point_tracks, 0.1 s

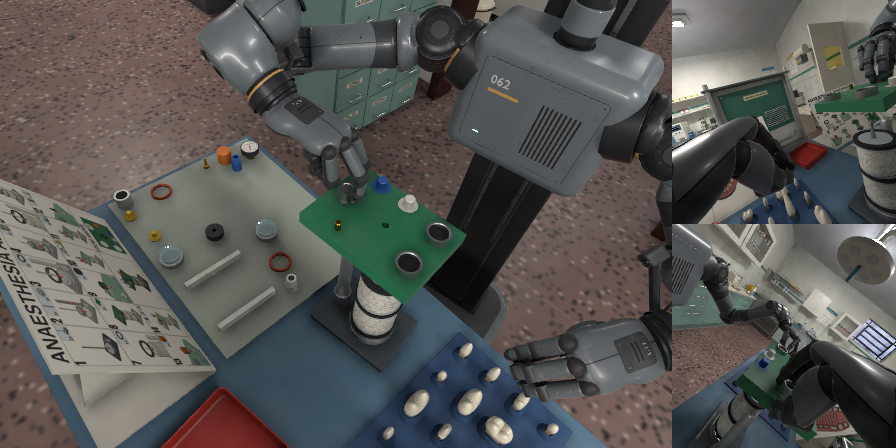R 8 -53 587, 22 77 60, 76 25 -60, 25, tips 18 27 123, 25 65 124, 6 72 126, -13 42 57. L 223 164 519, -61 37 70, 74 -5 67, 0, tips 16 -38 123, 24 -49 124, 6 -50 124, -13 -51 121. Base. Camera 723, 7 -63 -77
0: (319.5, 102.8, 0.514)
1: (328.4, 181.2, 0.600)
2: (353.4, 187.7, 0.574)
3: (0.018, 0.027, 0.123)
4: (0.025, 0.065, 0.124)
5: (0.006, 0.072, 0.126)
6: (-0.013, 0.042, 0.057)
10: (626.1, 339.7, 0.435)
11: (522.4, 355.5, 0.525)
12: (515.0, 359.8, 0.512)
13: (0.016, -0.038, 0.123)
14: (0.024, -0.049, 0.124)
15: (0.006, -0.050, 0.124)
16: (-0.013, -0.051, 0.121)
base: (0.000, 0.000, 0.000)

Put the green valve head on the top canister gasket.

0: (327.4, 105.8, 0.517)
1: (340.9, 185.2, 0.597)
2: (358.0, 189.1, 0.578)
3: (0.020, 0.053, 0.114)
4: (0.024, 0.053, 0.120)
5: (0.006, 0.053, 0.117)
10: (626.3, 338.8, 0.435)
11: (522.6, 354.8, 0.526)
12: (515.2, 359.0, 0.512)
13: (0.016, -0.041, 0.122)
14: (0.024, -0.051, 0.124)
15: (0.006, -0.050, 0.123)
16: (-0.013, -0.052, 0.121)
